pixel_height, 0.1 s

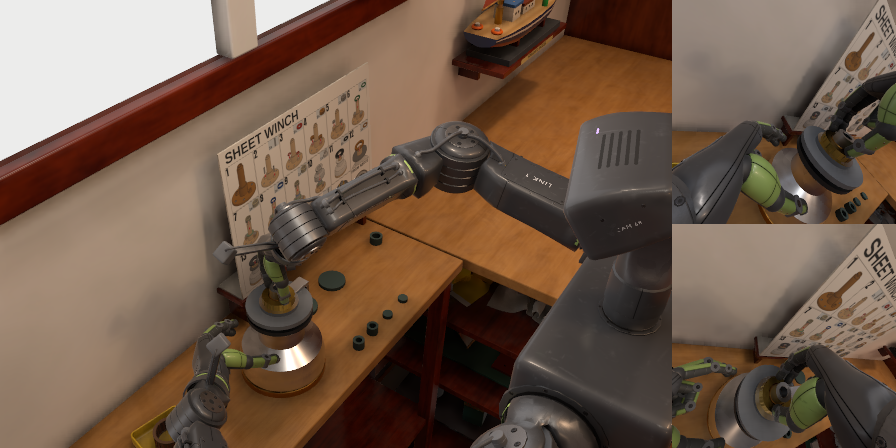R -101 796 870, 0 100 2, -32 -2 95, 34, tips 9 20 124, 24 67 125, 6 71 125, -10 43 56, -22 42 51. L -144 872 816, 62 42 66, 73 -2 -68, 88, tips 15 4 124, 24 -98 125, 6 -99 125, -10 -40 66, -22 -39 59. Base. Camera 979, 0 61 79, 100 0 0

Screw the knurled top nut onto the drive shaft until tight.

R276289180499514500485t507525494i498490497m500486495r500500500l500500500 L249343107500500500501t500501500i500499500m500500500r500500500l501500500 B500500500
